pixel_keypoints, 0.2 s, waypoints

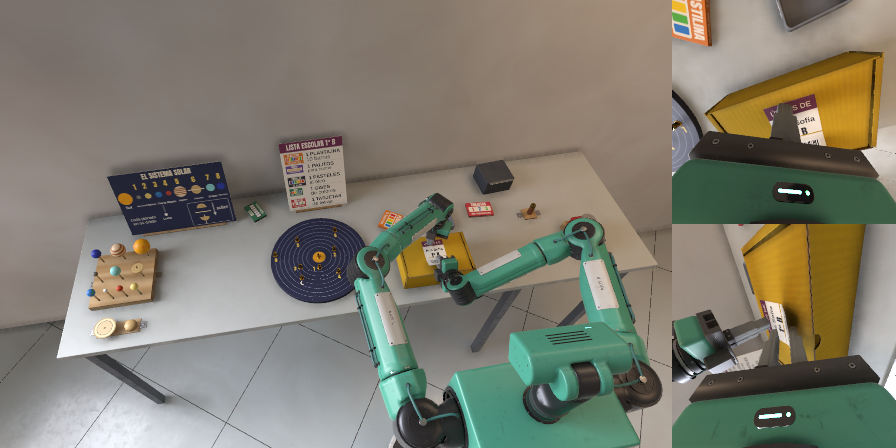R 362 132 1500, -9 -34 94, 10 93 35, 15. L 341 63 1558, 4 57 82, 93 28 -24, 0. Base. Camera 1414, -4 -58 -81

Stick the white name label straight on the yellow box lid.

R614578497602547497602564499 L596499507596529505588526507 B500500500
